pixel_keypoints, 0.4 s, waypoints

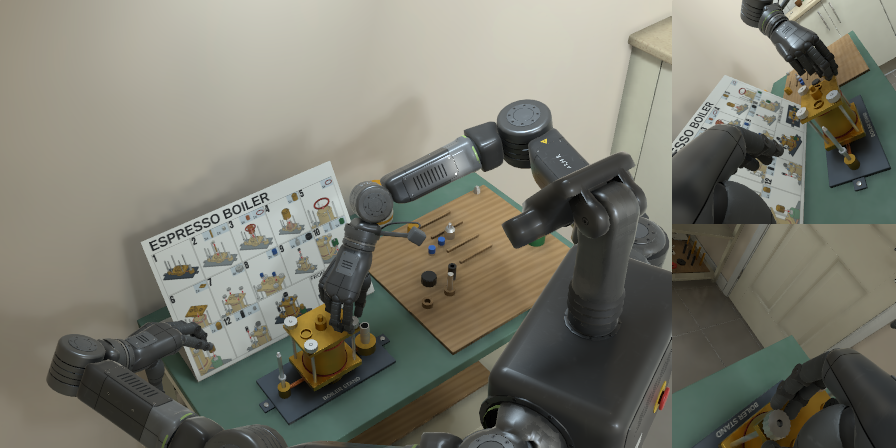R 30 174 1498, 4 77 64, -51 57 -65, 26, tips 15 26 124, 24 68 125, 6 67 125, -10 40 66, -21 39 60. L -256 245 1364, 24 57 79, -60 73 -34, 96, tips 15 12 123, 21 -106 124, 4 -106 125, -13 -107 122, -28 -104 102. Base. Camera 1281, -6 -75 -66

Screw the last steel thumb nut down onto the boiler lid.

R510569499508628502520655497t500500500i501500500m500499500r500500499l501500500 L317669500324759500369677500 B500500500
